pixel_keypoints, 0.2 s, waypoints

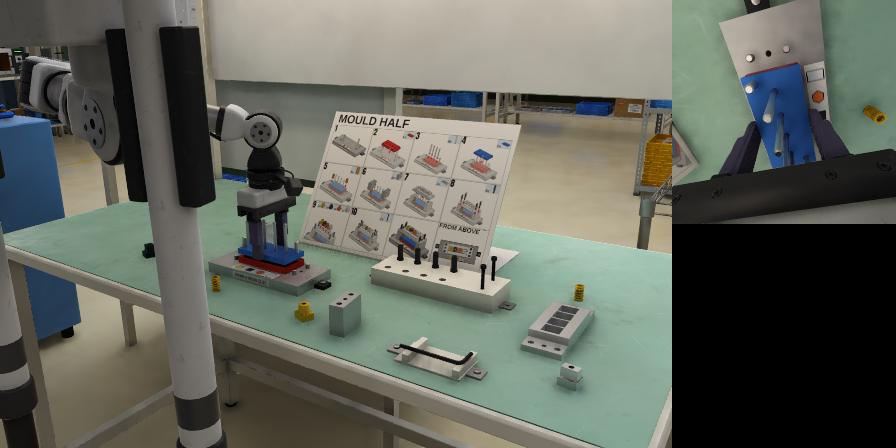R -124 45 1195, 2 95 30, -58 26 -77, 56. Base. Camera 452, -2 -95 -30

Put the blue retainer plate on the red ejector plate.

R430447502444531498422546506 B500500500
